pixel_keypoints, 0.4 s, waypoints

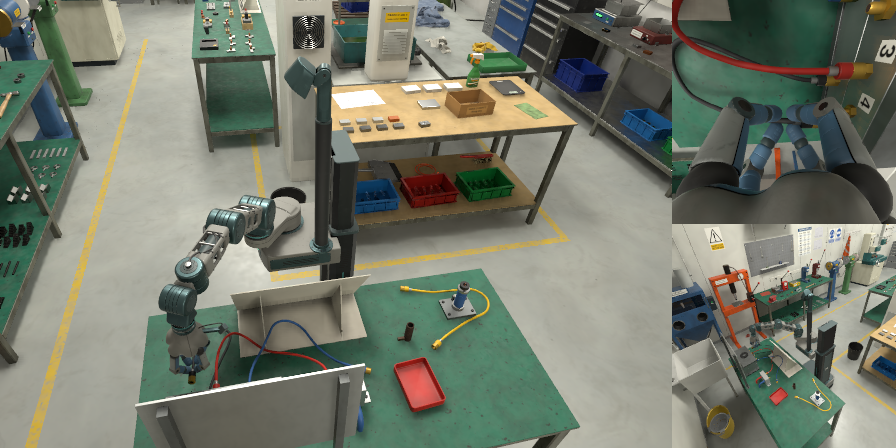R -405 396 1259, -6 80 60, -54 48 -69, 15, tips 0 -17 156, 18 0 156, 0 17 156, -15 0 155. Base. Camera 1271, 4 -75 -66

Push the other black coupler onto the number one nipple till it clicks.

R402639486404680482400687490t500510495i481500490m500481490r516500492 B500500500
